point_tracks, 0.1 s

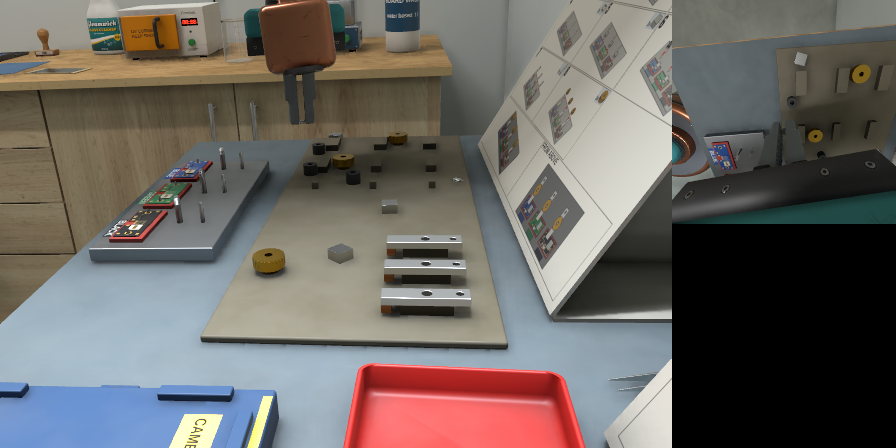R -41 -134 759, 5 92 39, 100 -7 2, 7. Camera 230, -5 -92 -38
0: (293.0, 7.2, 0.713)
1: (289.7, 112.6, 0.759)
2: (312.0, 111.2, 0.760)

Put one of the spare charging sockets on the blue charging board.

0: (228.0, 11.6, 0.687)
1: (229.0, 120.2, 0.734)
2: (251.5, 119.2, 0.733)
